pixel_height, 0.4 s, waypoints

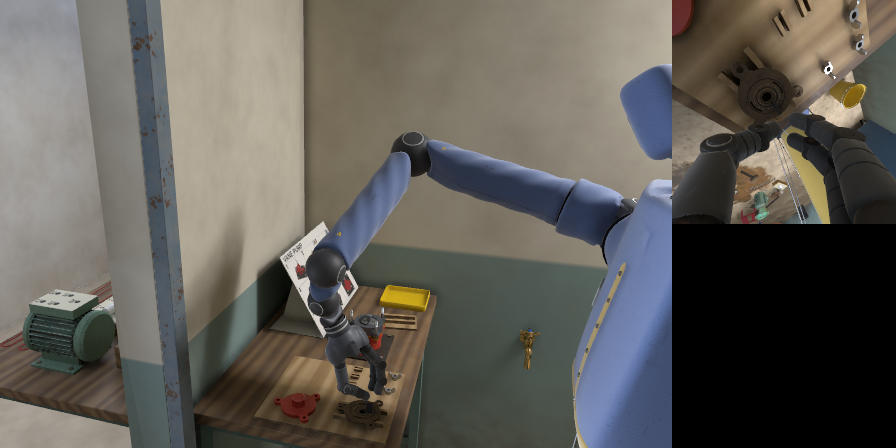R 91 785 1127, 43 90 -2, 78 -36 51, 9, tips 0 -16 177, 15 15 178, -15 15 178. Base. Camera 882, 0 30 95, 100 -1 0

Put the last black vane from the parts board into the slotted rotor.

R368401060500500500501t500500500i500500500m500499500 B500500500
